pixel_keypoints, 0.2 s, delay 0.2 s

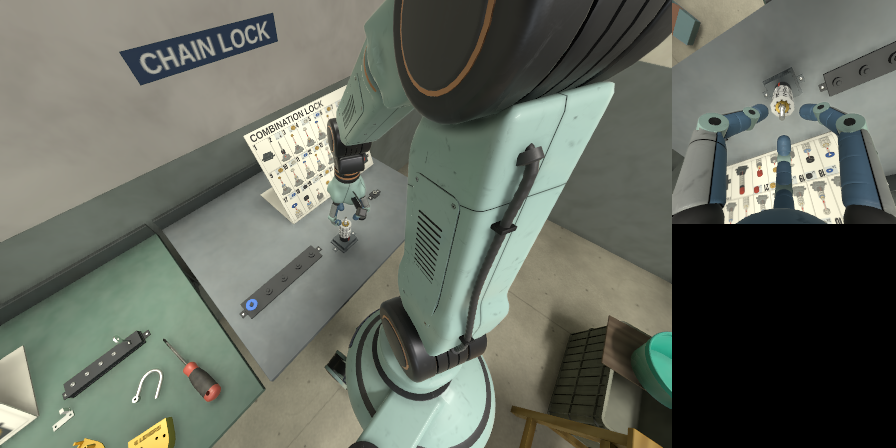R 26 -27 660, 0 58 81, -99 -14 10, 42, tips 0 -29 147, 25 14 147, -25 15 147. Base. Camera 672, 0 -58 -82

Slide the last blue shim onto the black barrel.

R492453458506502461480494468t500500500i500500500m500500500
